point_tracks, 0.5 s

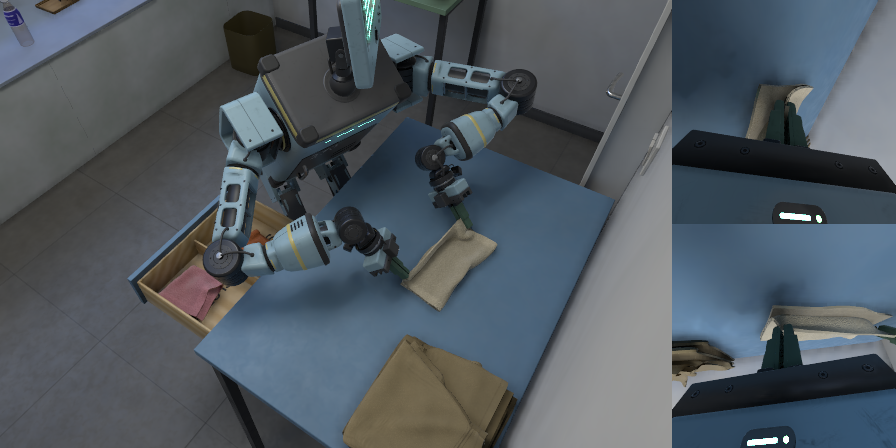R 172 125 1336, 66 59 46, 24 -76 61, 2. L 359 0 1444, 50 86 12, 48 -17 -86, 3. Base. Camera 1962, -3 -63 -77
0: (372.9, 245.2, 1.281)
1: (401.8, 275.5, 1.330)
2: (403.2, 268.3, 1.343)
10: (444.5, 185.3, 1.430)
11: (468.3, 222.2, 1.434)
12: (462.4, 223.6, 1.454)
base: (0.000, 0.000, 0.000)

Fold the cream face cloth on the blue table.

0: (371.9, 248.0, 1.290)
1: (400.6, 277.9, 1.339)
2: (402.0, 271.0, 1.352)
10: (443.5, 187.2, 1.437)
11: (467.3, 223.8, 1.440)
12: (461.8, 225.2, 1.460)
